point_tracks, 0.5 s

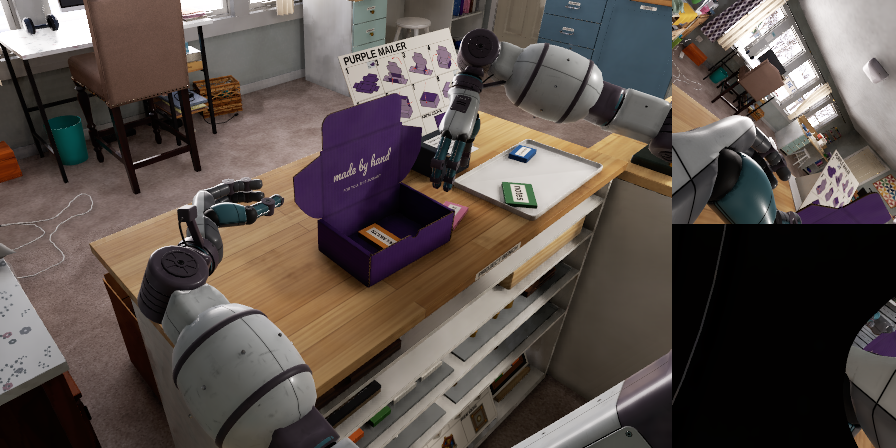R 259 -118 1142, -1 84 55, -51 47 -72, 104, tips 21 -4 153, 30 120 154, 6 120 154. L -127 -49 904, 77 -32 55, 64 37 -67, 40, tips 21 -28 153, 30 -88 154, 6 -88 154. Base. Camera 652, 0 -82 -57
0: (461.4, 117.2, 1.076)
1: (462.7, 158.4, 1.187)
2: (443.3, 180.8, 1.097)
3: (0.021, -0.004, 0.153)
4: (0.030, 0.120, 0.154)
5: (0.006, 0.120, 0.154)
10: (198.3, 216.5, 0.838)
11: (271.4, 200.7, 0.884)
12: (252.4, 189.1, 0.924)
13: (0.021, -0.028, 0.153)
14: (0.030, -0.088, 0.154)
15: (0.006, -0.088, 0.154)
base: (0.000, 0.000, 0.000)

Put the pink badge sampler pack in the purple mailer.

0: (460.3, 152.2, 1.088)
1: (462.5, 189.1, 1.199)
2: (442.7, 214.4, 1.111)
10: (198.5, 216.8, 0.838)
11: (271.5, 201.0, 0.884)
12: (252.5, 189.3, 0.924)
14: (0.030, -0.089, 0.154)
